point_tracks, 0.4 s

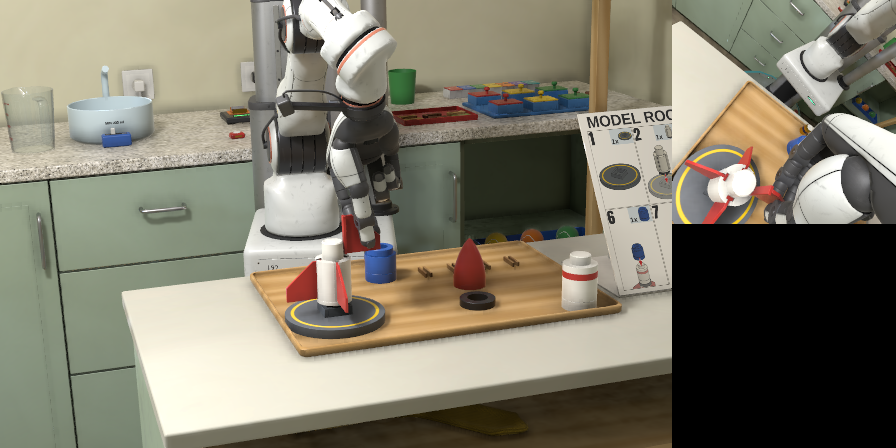R 42 12 1641, 20 98 8, -15 -5 99, 0, tips 22 46 178, 29 66 171, 7 68 170, -14 57 94, -30 55 84. Base. Camera 602, -3 -96 -28
0: (347.1, 151.9, 1.631)
1: (364.5, 231.8, 1.631)
2: (362.2, 231.0, 1.650)
3: (0.022, 0.046, 0.178)
4: (0.029, 0.066, 0.171)
5: (0.007, 0.068, 0.170)
6: (-0.014, 0.057, 0.094)
7: (-0.030, 0.055, 0.084)
base: (0.000, 0.000, 0.000)

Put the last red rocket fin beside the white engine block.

0: (347.2, 155.3, 1.634)
1: (364.2, 235.0, 1.634)
2: (361.9, 234.2, 1.654)
3: (0.023, 0.053, 0.177)
4: (0.029, 0.061, 0.168)
5: (0.007, 0.066, 0.169)
